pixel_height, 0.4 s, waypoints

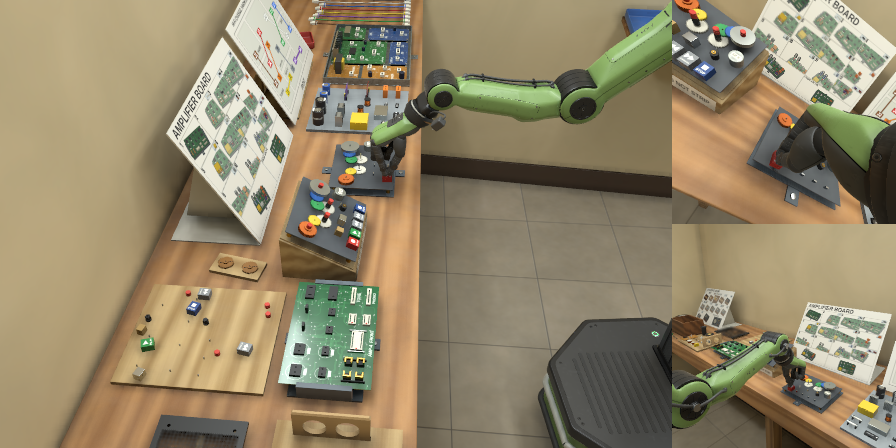R 96 847 1197, -1 100 -5, -99 0 13, 0, tips 15 42 124, 18 51 126, 6 44 71, -10 40 63. Base. Camera 894, -1 64 77, 100 2 0

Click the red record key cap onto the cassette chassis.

R387174034500500499500t501514495i501485493m500500495r500500495 B500500500
